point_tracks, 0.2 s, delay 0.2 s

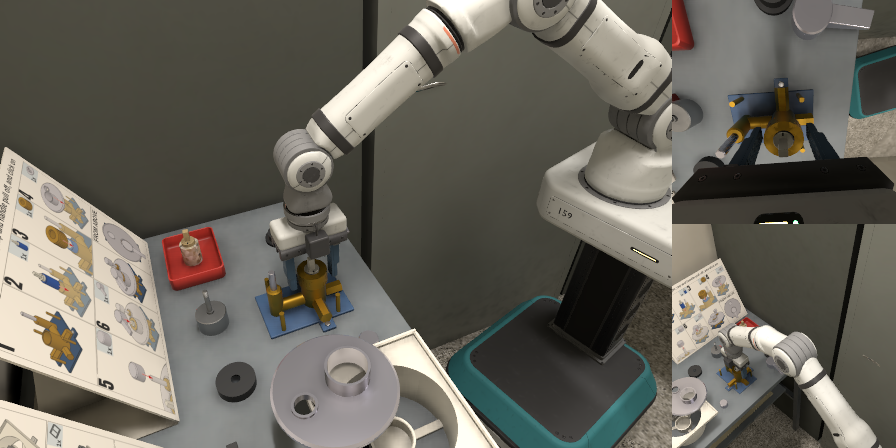R -39 85 799, 3 77 64, 91 -28 30, 62. Base. Camera 633, -3 -78 -63
0: (306.9, 218.0, 0.723)
1: (288.6, 281.4, 0.786)
2: (333.8, 266.0, 0.811)
base: (0.000, 0.000, 0.000)

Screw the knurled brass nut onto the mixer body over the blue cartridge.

0: (307.2, 217.9, 0.723)
1: (299.7, 277.7, 0.792)
2: (323.6, 269.5, 0.805)
